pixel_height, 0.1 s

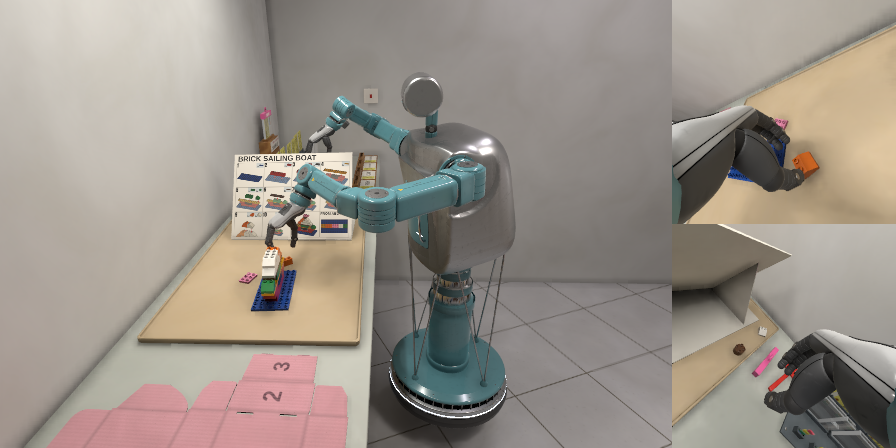R -85 419 1627, 0 100 -1, -100 0 -3, 40, tips 15 19 124, 21 74 125, 4 74 125. L -185 549 1122, 0 100 0, 83 0 56, 44, tips 15 -17 124, 21 -77 126, 4 -77 125. Base. Camera 617, -2 40 92, 100 5 0

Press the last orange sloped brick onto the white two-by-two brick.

R319159197500500500501t500500500i500500500m500500500 L283245068500500500499t500500500i500500500m500500500
